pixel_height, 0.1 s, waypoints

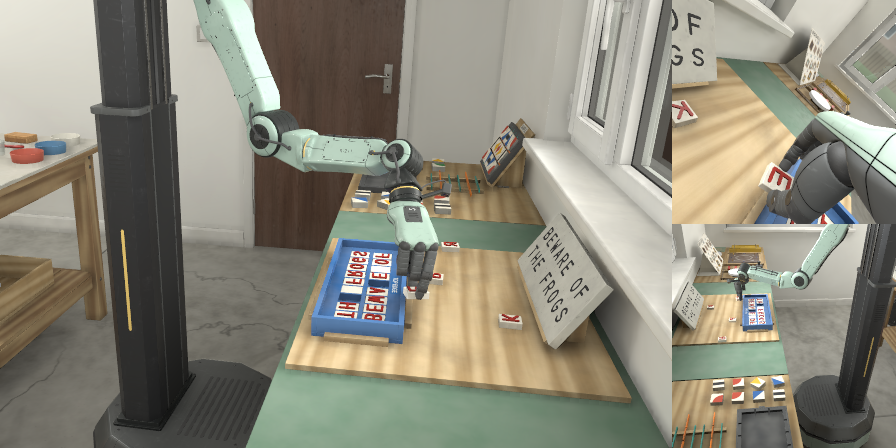R 176 527 1142, -3 100 -9, 13 -9 -99, 16, tips 19 31 149, 20 79 150, 9 53 79, -13 49 70. Base. Camera 614, 1 33 94, 100 -3 0

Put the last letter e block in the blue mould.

R356281072496529504486t501510498i501492498m500501497r500502498 B500500499
